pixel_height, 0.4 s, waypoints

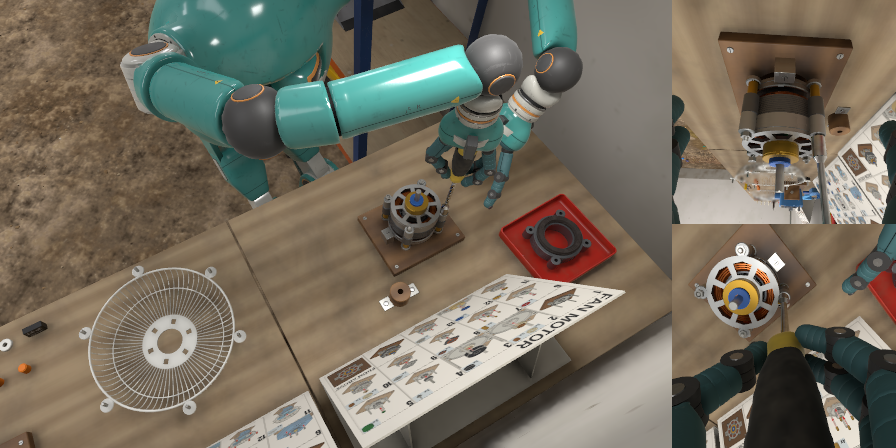R 180 685 456, 1 100 0, 99 -1 -17, 15, tips 0 -16 145, 12 15 146, -12 16 146. L 227 796 531, -50 82 -28, 49 -1 -87, 126, tips 0 75 146, 12 -74 147, -12 -74 147. Base. Camera 930, -2 88 47, 100 3 0

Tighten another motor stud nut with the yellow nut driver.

R453170245501610500486t500521490i500483493m500483493 L465171134t500501500i500501500m500501500 B500500500
